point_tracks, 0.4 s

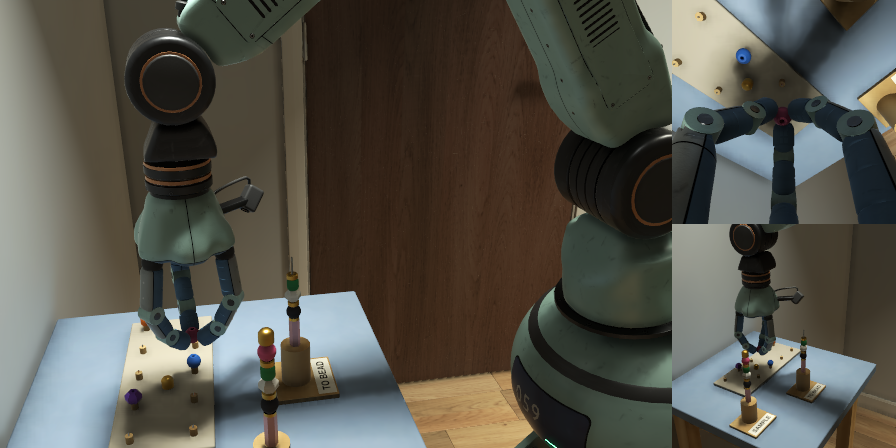R -143 106 648, -1 93 38, 38 35 -86, 11, tips 0 -14 146, 11 6 146, -12 6 146. Camera 434, 0 -93 -38
0: (181.5, 217.3, 0.603)
1: (188.7, 321.7, 0.661)
2: (194.6, 336.7, 0.635)
3: (0.000, -0.014, 0.146)
4: (0.011, 0.006, 0.146)
5: (-0.012, 0.006, 0.146)

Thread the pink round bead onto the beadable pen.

0: (230.3, 126.7, 0.590)
1: (235.7, 243.0, 0.644)
2: (239.8, 251.1, 0.627)
3: (0.000, -0.010, 0.144)
4: (0.005, 0.002, 0.143)
5: (-0.006, 0.003, 0.143)
